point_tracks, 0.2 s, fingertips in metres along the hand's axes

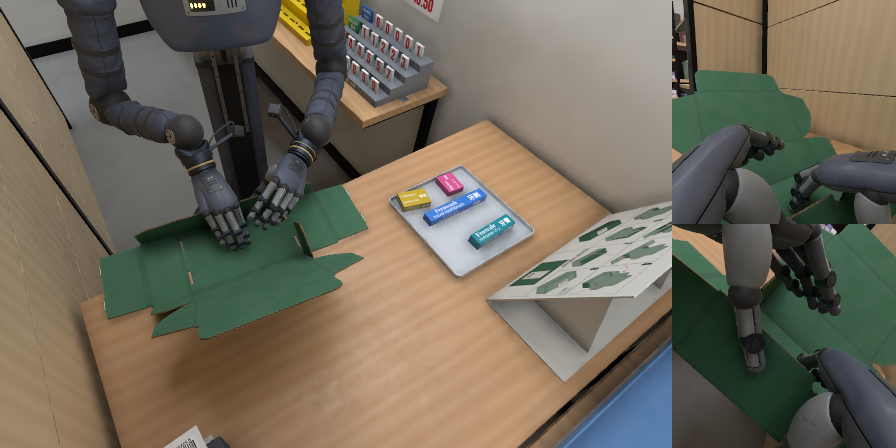R -231 3 905, 4 70 71, 56 58 -60, 96, tips 15 -13 123, 21 106 124, 6 109 124, -13 107 122, -28 103 103. L -170 -37 846, -69 70 19, -18 -42 89, 96, tips 16 7 124, 21 -104 125, 4 -106 125, -13 -106 122, -27 -101 104. Base. Camera 734, 4 -61 -79
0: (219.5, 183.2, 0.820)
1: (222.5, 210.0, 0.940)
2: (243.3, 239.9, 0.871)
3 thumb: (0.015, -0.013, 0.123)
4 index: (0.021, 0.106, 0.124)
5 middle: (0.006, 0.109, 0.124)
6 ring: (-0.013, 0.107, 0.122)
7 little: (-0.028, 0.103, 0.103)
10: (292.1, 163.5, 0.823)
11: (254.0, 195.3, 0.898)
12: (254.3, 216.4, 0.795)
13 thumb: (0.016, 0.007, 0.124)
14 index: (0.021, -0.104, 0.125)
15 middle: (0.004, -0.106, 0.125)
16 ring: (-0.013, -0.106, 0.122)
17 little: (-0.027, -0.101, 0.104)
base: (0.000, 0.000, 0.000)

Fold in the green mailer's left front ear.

0: (221.4, 188.2, 0.829)
1: (223.2, 212.1, 0.949)
2: (243.1, 241.6, 0.889)
3 thumb: (0.015, -0.012, 0.123)
4 index: (0.021, 0.105, 0.125)
5 middle: (0.006, 0.085, 0.127)
6 ring: (-0.012, 0.106, 0.122)
7 little: (-0.028, 0.105, 0.102)
10: (314.2, 173.0, 0.810)
11: (274.6, 198.5, 0.894)
12: (271.5, 223.9, 0.794)
13 thumb: (0.013, 0.005, 0.124)
14 index: (0.021, -0.106, 0.124)
16 ring: (-0.013, -0.106, 0.121)
17 little: (-0.028, -0.104, 0.102)
